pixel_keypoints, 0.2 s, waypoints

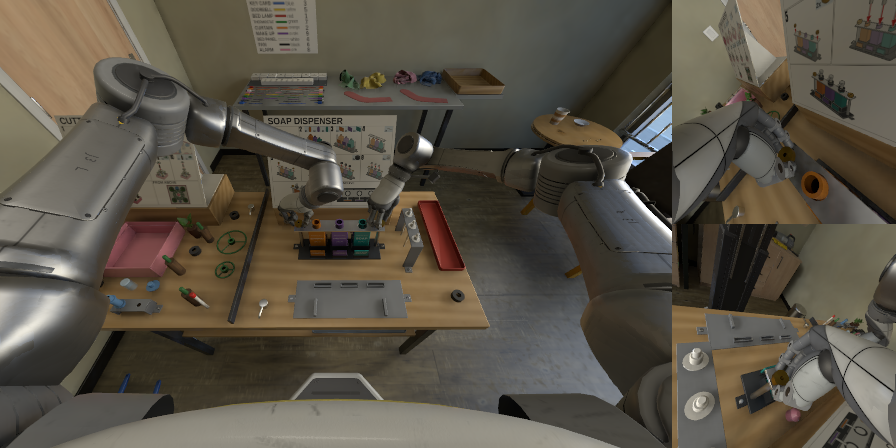R 145 -8 718, 0 64 77, -73 52 -43, 20, tips 16 32 134, 26 69 135, 6 68 135, -11 46 60. L -119 -6 718, 0 64 77, 93 29 -23, 19, tips 16 -32 133, 26 -67 135, 7 -69 135, -11 -47 60. Base. Head 0 50. Camera 690, 0 -64 -77

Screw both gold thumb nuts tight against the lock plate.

R550453499547491497541499502t500500499i499500500m500500501r500499500 L457454499467497501458494497t500501500i500499500m500499500r500501500 B500500500 E500500
